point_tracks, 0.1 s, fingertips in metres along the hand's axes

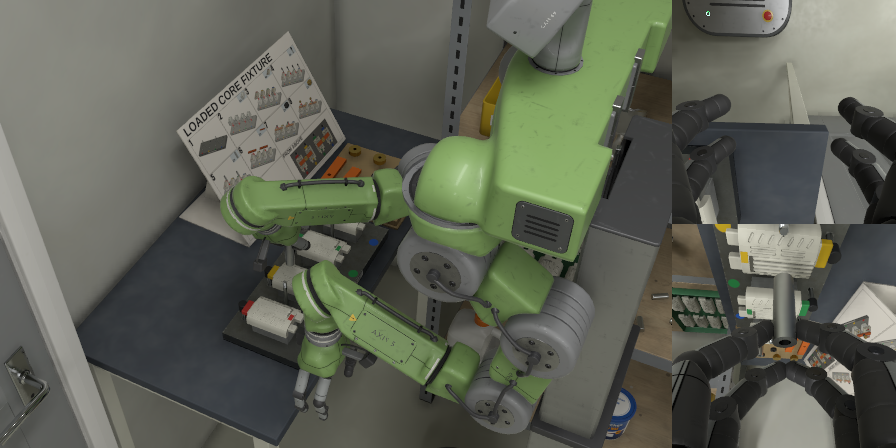R -85 19 1634, 21 19 96, -95 -21 25, 12, tips 19 -13 146, 18 15 146, -18 7 146, -18 -4 146. L -16 282 1499, 2 72 70, -45 63 -63, 80, tips 19 48 146, 18 -48 146, -18 -48 146, -18 48 147. Base. Camera 1355, -2 -71 -70
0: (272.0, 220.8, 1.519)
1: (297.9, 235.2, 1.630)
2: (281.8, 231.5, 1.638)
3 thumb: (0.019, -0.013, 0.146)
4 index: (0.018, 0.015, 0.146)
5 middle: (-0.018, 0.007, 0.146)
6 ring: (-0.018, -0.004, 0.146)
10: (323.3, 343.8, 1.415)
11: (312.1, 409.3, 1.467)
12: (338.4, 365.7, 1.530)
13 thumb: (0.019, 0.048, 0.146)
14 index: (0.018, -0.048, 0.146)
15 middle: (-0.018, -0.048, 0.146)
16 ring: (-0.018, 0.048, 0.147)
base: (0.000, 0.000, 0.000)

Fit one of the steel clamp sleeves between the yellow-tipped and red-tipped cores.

0: (265.2, 236.4, 1.500)
1: (287.4, 249.5, 1.613)
2: (277.2, 247.4, 1.618)
3 thumb: (0.019, -0.005, 0.142)
4 index: (0.018, 0.002, 0.141)
5 middle: (-0.018, -0.006, 0.140)
6 ring: (-0.018, 0.009, 0.140)
10: (323.2, 344.1, 1.415)
11: (311.9, 409.7, 1.466)
12: (338.3, 365.9, 1.530)
14 index: (0.018, -0.049, 0.146)
15 middle: (-0.018, -0.049, 0.146)
